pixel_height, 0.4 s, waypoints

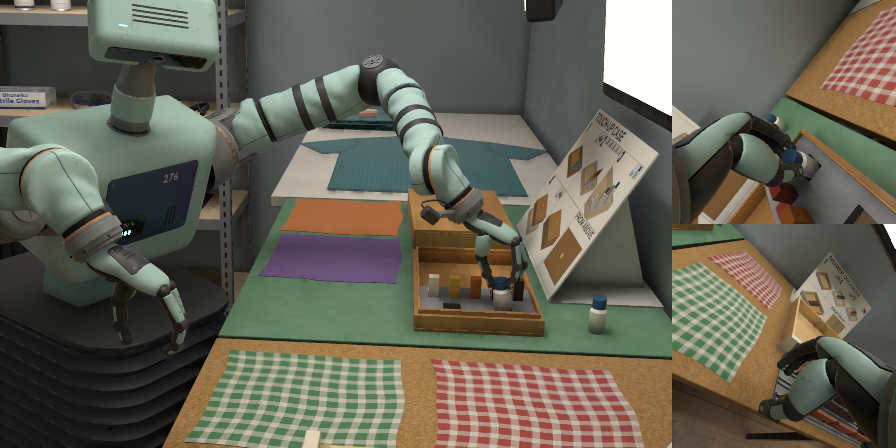R -204 411 856, 0 100 0, 94 0 -33, 44, tips 13 11 104, 20 67 105, 5 68 105. L 265 477 1224, 9 99 -4, -96 10 25, 14, tips 14 -26 105, 21 -53 106, 6 -52 105. Base. Camera 553, 0 30 95, 100 -1 0

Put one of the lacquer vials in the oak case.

R148339142500500500501t500500500i500500500m500500500 L503284068503500509486t500488497i499507498m500505498 B500500500
